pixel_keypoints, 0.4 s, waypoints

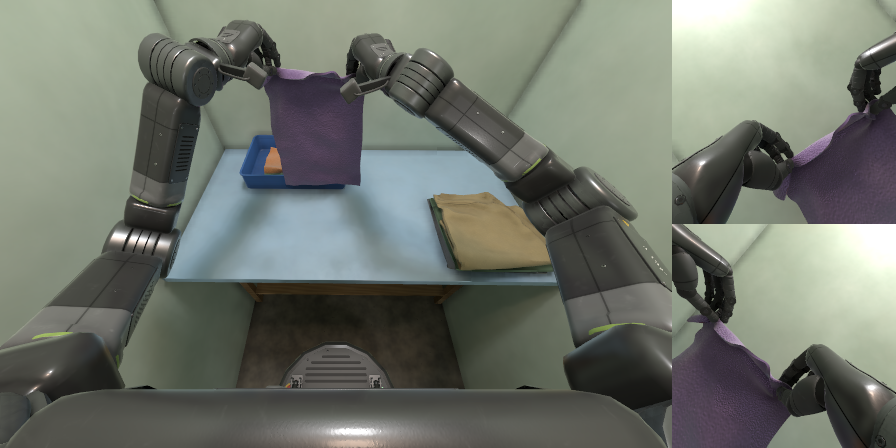R 36 -326 503, -26 -12 96, -26 -95 -18, 1, tips 13 44 122, 16 60 126, 3 59 126, -13 51 122, -28 53 109. L -141 -337 487, 22 -12 97, -22 96 17, 0, tips 19 -47 121, 24 -61 126, 4 -58 126, -12 -52 122, -27 -54 109. Base. Head 0 52. Camera 594, 0 -59 -80

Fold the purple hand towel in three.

R537232505516289503515279505t505525487i503478491m502491495r500501500l500500500 L398209501433275501434260501t500476487i496522491m501510495r500500500l500500500 B500500500
